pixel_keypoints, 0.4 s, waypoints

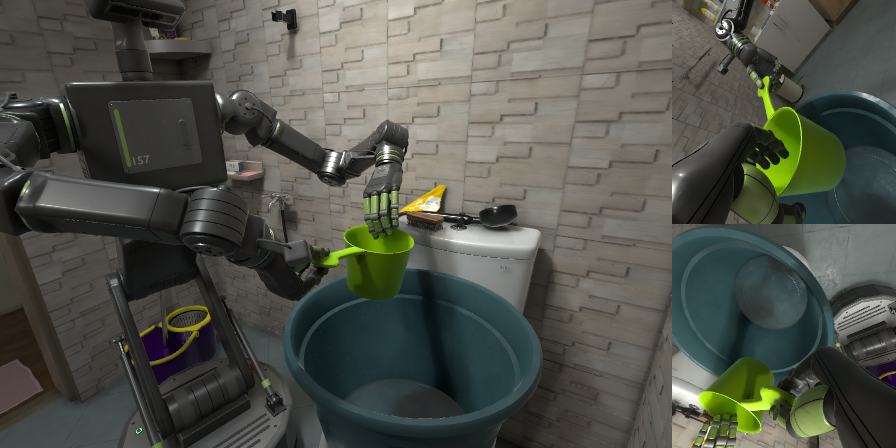R -23 60 583, 56 -21 80, -5 96 29, 3, tips 16 36 125, 21 54 127, 5 53 124, -13 47 122, -28 50 109. L 104 10 758, 21 97 10, 50 -19 84, 56, tips 15 -11 124, 21 -82 126, 4 -82 125, -12 -82 122, -27 -84 109. Camera 1153, -5 -94 -33

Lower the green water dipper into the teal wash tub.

R435592501486545502485560499t502533484i498475488m500494497r501498499l500500500 L538394494551474497545480498t500501500i500500500m500500500r500500500l500500500
